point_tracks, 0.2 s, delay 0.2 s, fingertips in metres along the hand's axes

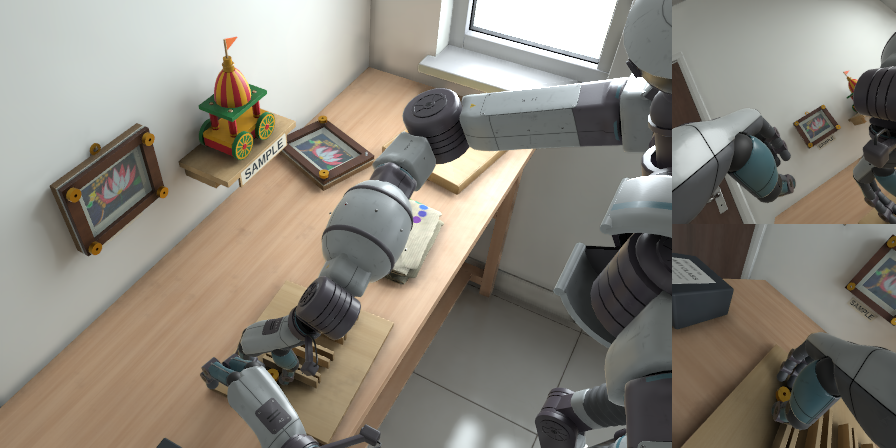R -126 288 1243, 1 71 71, -95 -20 22, 35, tips 21 31 153, 34 86 155, 9 85 155. L -160 249 978, -55 9 83, 47 85 22, 24, tips 21 -35 153, 30 -80 155, 6 -80 155. Base. Camera 1112, -1 -71 -71
0: (263.7, 336.1, 1.159)
1: (282.7, 376.0, 1.237)
2: (256.3, 368.9, 1.249)
3 thumb: (0.021, 0.031, 0.153)
4 index: (0.034, 0.086, 0.155)
5 middle: (0.009, 0.085, 0.155)
10: (265.6, 398.6, 0.878)
11: (236.6, 399.1, 0.983)
12: (221.6, 375.8, 0.973)
13 thumb: (0.021, -0.035, 0.153)
14 index: (0.030, -0.080, 0.155)
15 middle: (0.006, -0.080, 0.155)
base: (0.000, 0.000, 0.000)

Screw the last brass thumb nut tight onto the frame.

0: (264.3, 335.4, 1.159)
1: (278.5, 374.0, 1.240)
2: (261.4, 369.4, 1.247)
3 thumb: (0.021, 0.042, 0.153)
4 index: (0.034, 0.074, 0.155)
5 middle: (0.009, 0.075, 0.155)
10: (265.2, 398.7, 0.878)
11: (236.3, 399.2, 0.983)
12: (221.3, 375.9, 0.973)
